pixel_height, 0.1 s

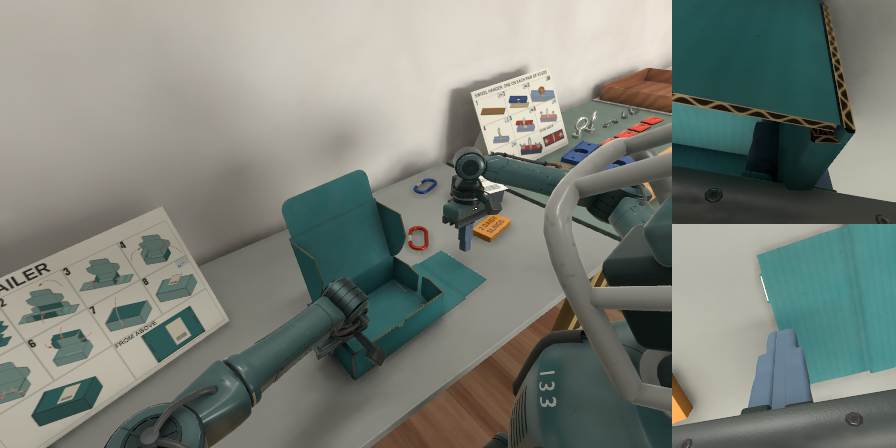R 264 565 646, 3 98 -18, -84 -8 -54, 0. L -65 613 417, -19 95 27, -83 -1 -56, 9. Base. Camera 633, -6 59 81, 100 10 0

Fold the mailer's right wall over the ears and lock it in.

R466245053515483498501 L333349007501501500491 B500500500
